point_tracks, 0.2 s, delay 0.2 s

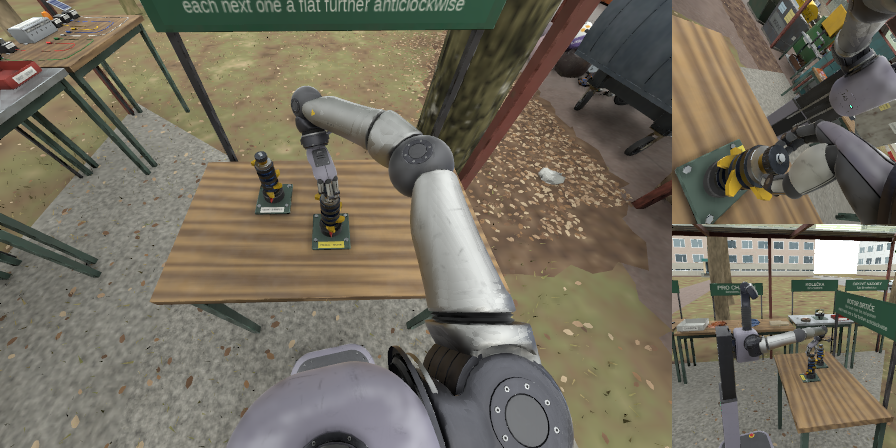R -19 -86 579, 0 55 83, 32 79 -52, 35, tips 12 15 105, 20 63 105, 5 63 105, -9 34 55. Base. Head -11 57. Camera 627, 0 -55 -84
0: (326.3, 151.9, 0.480)
1: (324.6, 182.4, 0.594)
2: (331.0, 197.6, 0.565)
3: (0.012, 0.015, 0.105)
4: (0.020, 0.063, 0.105)
5: (0.005, 0.063, 0.105)
6: (-0.009, 0.034, 0.055)
base: (0.000, 0.000, 0.000)
head: (-0.192, 0.988)

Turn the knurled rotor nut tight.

0: (326.6, 151.9, 0.480)
1: (326.0, 184.9, 0.589)
2: (330.2, 194.7, 0.571)
3: (0.013, 0.025, 0.103)
4: (0.020, 0.058, 0.105)
5: (0.005, 0.056, 0.104)
6: (-0.009, 0.034, 0.053)
head: (-0.194, 0.986)
